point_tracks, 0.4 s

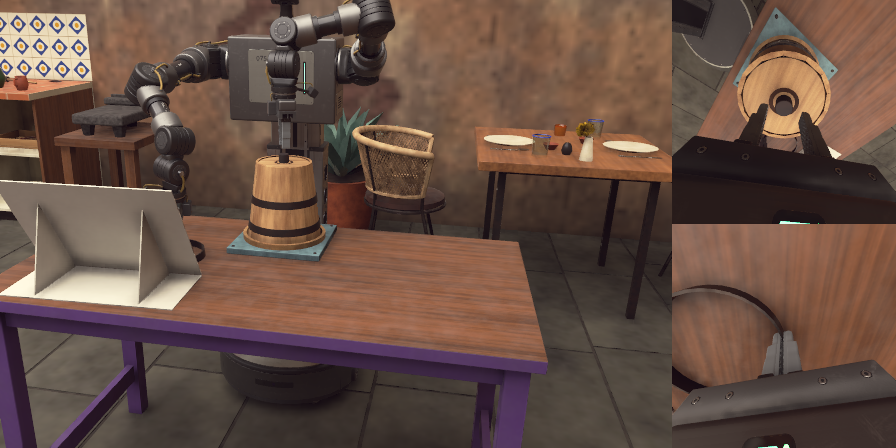R -446 42 1757, -3 90 43, -9 -44 90, 2. L -142 -225 1714, -2 95 32, 24 32 -92, 44. Base. Camera 1380, 2 -95 -33
0: (173.1, 198.7, 1.705)
1: (176.1, 239.6, 1.747)
2: (177.3, 236.0, 1.767)
10: (283.2, 97.1, 1.675)
11: (285.4, 143.6, 1.685)
12: (281.5, 139.0, 1.744)
base: (0.000, 0.000, 0.000)

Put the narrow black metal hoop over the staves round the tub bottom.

0: (171.4, 173.1, 1.682)
1: (174.6, 215.1, 1.725)
2: (175.7, 212.0, 1.743)
10: (286.9, 96.4, 1.673)
11: (286.6, 141.3, 1.703)
12: (285.6, 139.8, 1.721)
